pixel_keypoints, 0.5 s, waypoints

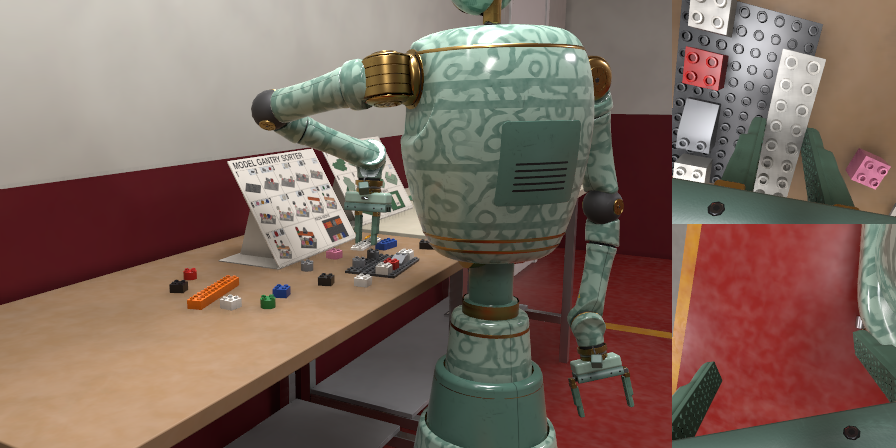R 656 445 1699, 22 98 -2, -98 22 3, 110. L 77 40 1773, -4 100 7, -91 -7 41, 31. Base. Camera 1301, -1 -98 -19

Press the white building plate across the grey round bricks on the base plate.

R755698500 L531462502522531500536532503 B500500500
